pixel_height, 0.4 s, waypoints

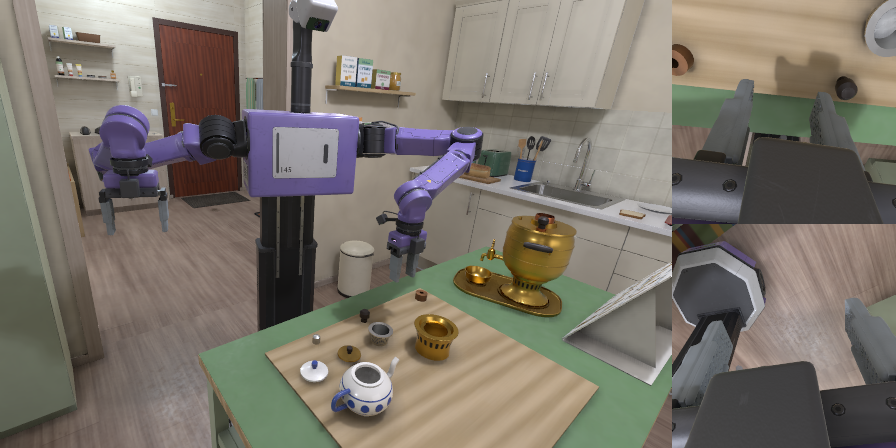R -419 294 730, 0 100 0, -94 0 -34, 94. L 206 432 844, 1 100 0, -83 1 -56, 48. Base. Camera 578, 2 34 94, 100 -6 0

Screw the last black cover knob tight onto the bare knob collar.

R138226283 L365298076499473500500
